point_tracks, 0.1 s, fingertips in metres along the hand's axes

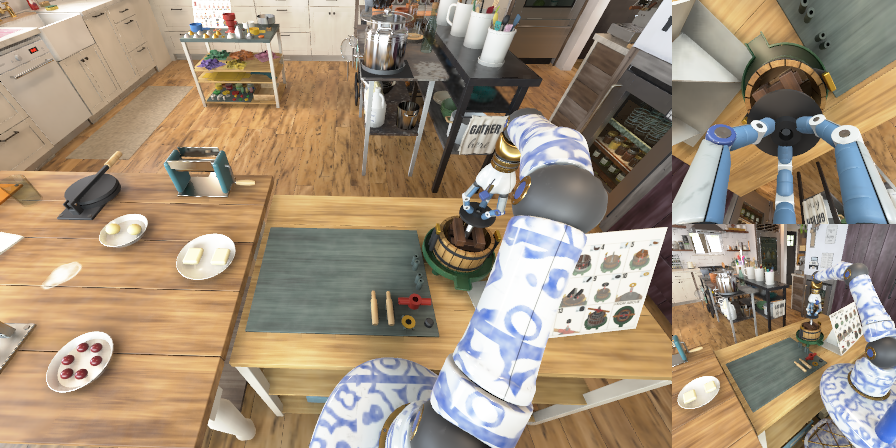R 402 -39 794, 0 68 74, -35 -69 63, 27, tips 0 -20 146, 19 13 146, -18 12 146. Base. Camera 795, 0 -68 -74
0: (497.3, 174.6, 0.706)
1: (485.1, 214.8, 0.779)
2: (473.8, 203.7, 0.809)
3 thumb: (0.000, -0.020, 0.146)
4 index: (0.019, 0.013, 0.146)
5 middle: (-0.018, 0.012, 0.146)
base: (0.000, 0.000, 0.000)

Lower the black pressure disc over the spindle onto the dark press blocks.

0: (494.0, 181.5, 0.721)
1: (480.5, 218.5, 0.799)
2: (473.0, 210.9, 0.819)
3 thumb: (0.000, 0.008, 0.129)
4 index: (-0.017, -0.009, 0.117)
5 middle: (0.017, -0.004, 0.122)
